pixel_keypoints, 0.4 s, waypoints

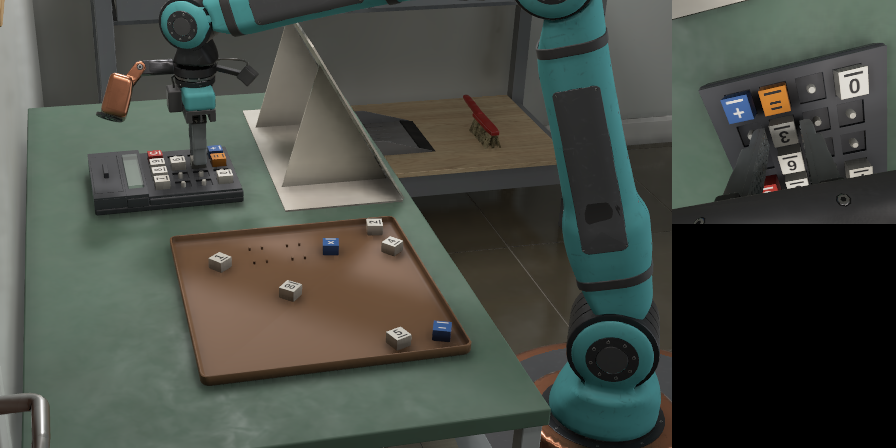R -223 -116 1814, -2 89 46, 25 45 -86, 31. Base. Camera 791, 2 -89 -46

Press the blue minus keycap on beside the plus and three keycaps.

R366259471367358472372377472
